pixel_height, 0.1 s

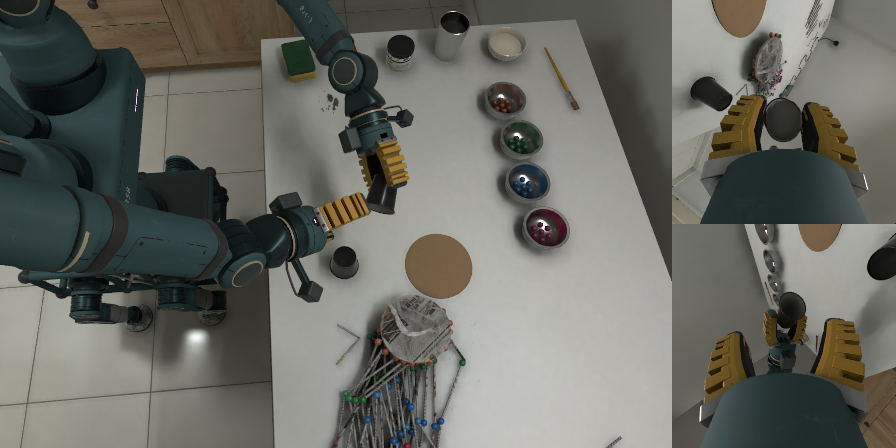R 14 657 273, 73 51 46, -53 84 -9, 71. L 93 714 364, 30 40 -87, 39 -88 -26, 38. Camera 896, 0 93 37, 100 -1 0

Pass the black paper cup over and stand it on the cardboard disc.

R356203227513508503499 L388172186491489512497
